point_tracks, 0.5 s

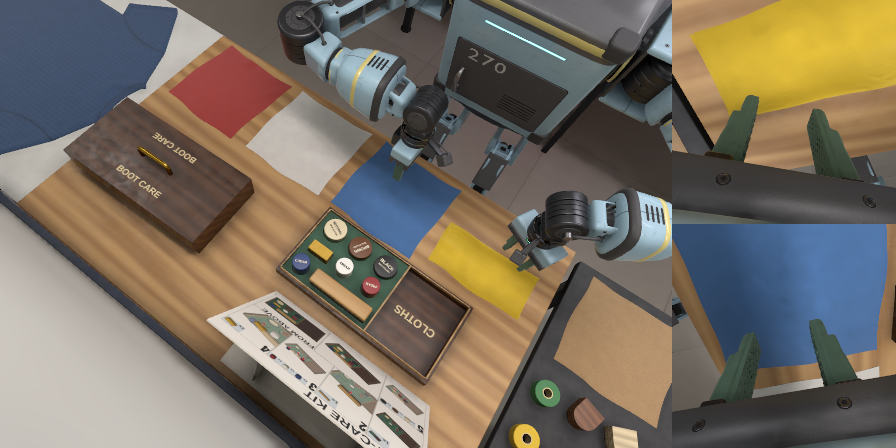R 162 -134 1008, -6 43 90, -59 71 -38, 45. L 403 72 942, -5 41 91, -44 -83 35, 45. Base. Camera 969, 6 -42 -91
0: (414.1, 136.3, 0.900)
1: (409.8, 158.2, 1.021)
2: (395.4, 176.0, 0.996)
10: (541.5, 234.2, 0.833)
11: (506.5, 243.0, 0.953)
12: (523.6, 267.6, 0.930)
base: (0.000, 0.000, 0.000)

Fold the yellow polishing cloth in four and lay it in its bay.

0: (392.2, 123.0, 0.906)
1: (390.5, 146.3, 1.026)
2: (375.4, 163.6, 1.002)
10: (531.9, 232.9, 0.833)
11: (494.5, 244.4, 0.950)
12: (518.5, 263.3, 0.934)
